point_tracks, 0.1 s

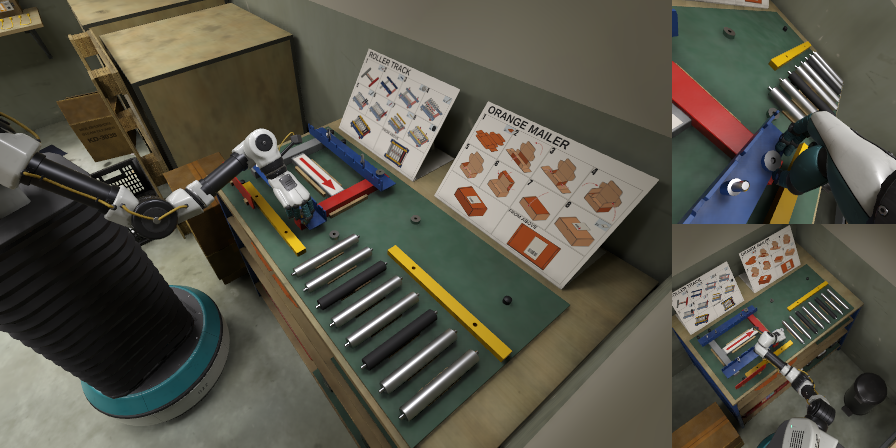R -97 -25 990, 6 68 73, 70 49 -52, 22, tips 11 27 125, 23 63 125, 6 65 125, -10 41 66, -21 39 59. Base. Camera 757, -6 -68 -73
0: (294.5, 181.4, 0.902)
1: (295.7, 210.7, 1.001)
2: (305.5, 217.9, 0.979)
3: (0.011, 0.027, 0.125)
4: (0.023, 0.063, 0.125)
5: (0.006, 0.065, 0.125)
6: (-0.010, 0.041, 0.066)
7: (-0.021, 0.039, 0.059)
base: (0.000, 0.000, 0.000)

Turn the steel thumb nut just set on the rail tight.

0: (296.1, 178.0, 0.911)
1: (297.5, 207.4, 1.009)
2: (307.0, 214.3, 0.988)
3: (0.016, 0.029, 0.125)
4: (0.023, 0.065, 0.126)
5: (0.006, 0.064, 0.125)
7: (-0.022, 0.039, 0.059)
